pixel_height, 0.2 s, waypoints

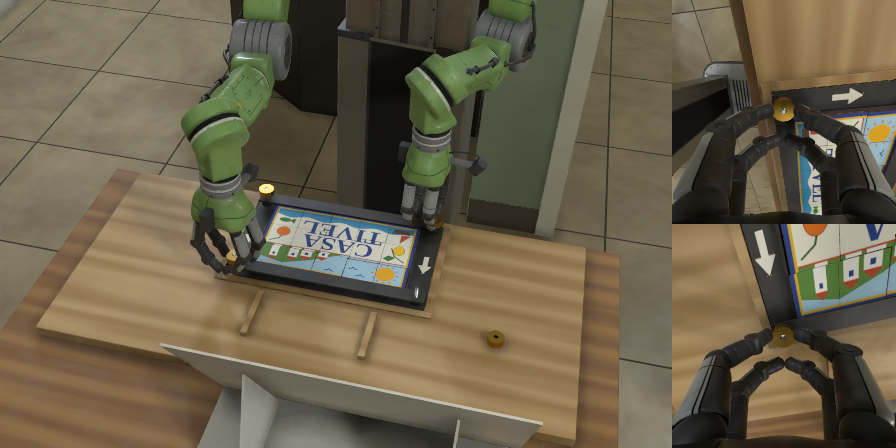R -162 950 982, 0 100 0, 90 0 -44, 20, tips 18 -18 147, 18 18 146, -18 8 143, -18 -8 143. L 153 949 1093, 0 100 0, -36 0 -93, 19, tips 19 17 147, 18 -18 147, -18 -8 143, -18 8 143. Base. Camera 1004, 0 66 75, 100 -1 0

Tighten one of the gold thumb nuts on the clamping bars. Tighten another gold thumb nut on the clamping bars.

R222254054500610500484t500508497i501490497m500502501r500498501 L431210055500607500486t499497499i501505498m500494502r500506502 B500501500
